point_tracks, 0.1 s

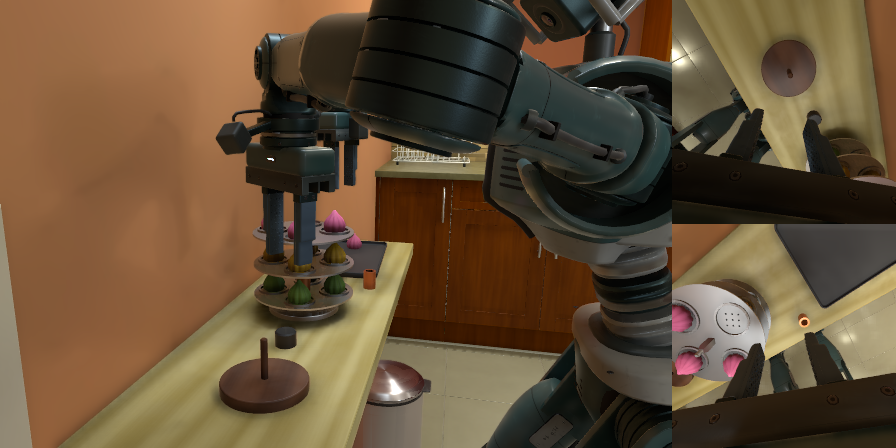R 10 -78 938, 0 98 21, 54 -18 83, 46. L -56 29 611, -2 97 22, -66 -18 73, 46. Base. Camera 1188, 1 -98 -21
0: (340.8, 111.7, 0.913)
1: (330.6, 181.6, 0.910)
2: (350.1, 177.7, 0.965)
10: (287.6, 145.0, 0.584)
11: (271.7, 241.9, 0.635)
12: (304.7, 254.0, 0.587)
base: (0.000, 0.000, 0.000)

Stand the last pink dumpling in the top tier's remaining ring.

0: (343.9, 117.7, 0.967)
1: (334.5, 183.8, 0.964)
2: (352.3, 179.9, 1.019)
10: (287.6, 145.0, 0.584)
11: (271.7, 241.9, 0.635)
12: (304.7, 254.1, 0.587)
